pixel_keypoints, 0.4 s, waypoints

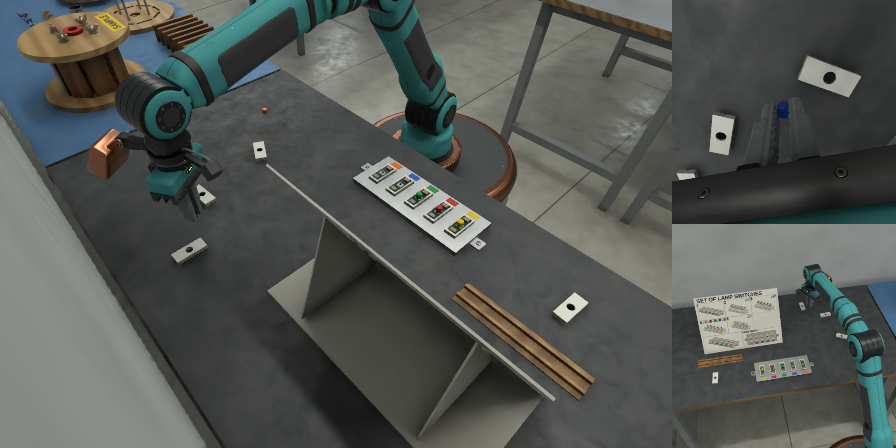R -268 -24 805, 1 68 74, -26 71 -65, 11. Base. Camera 636, -1 -67 -74

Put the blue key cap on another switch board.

R435363518442434514442447518 B500500500
